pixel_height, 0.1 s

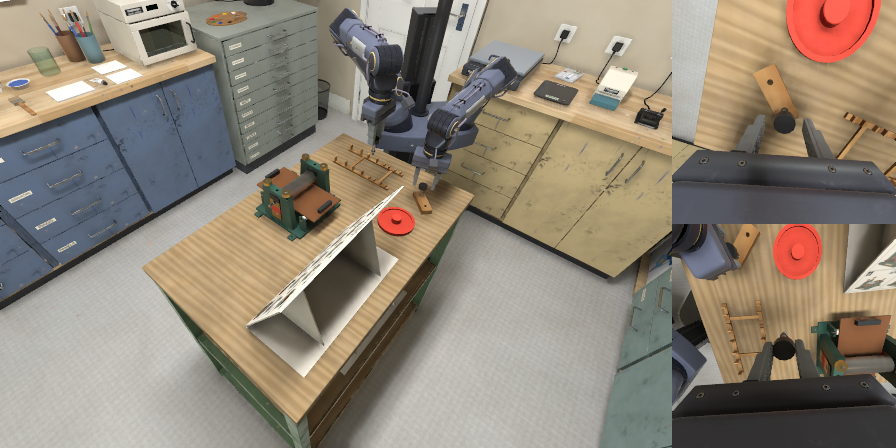R 136 546 845, 0 100 0, -62 0 -78, 29. L 320 705 830, 0 100 0, -94 0 35, 50. Base. Camera 777, 3 74 67, 100 -4 0

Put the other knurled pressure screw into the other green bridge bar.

R374137231500500500491 L423184066500499500469 B500500500
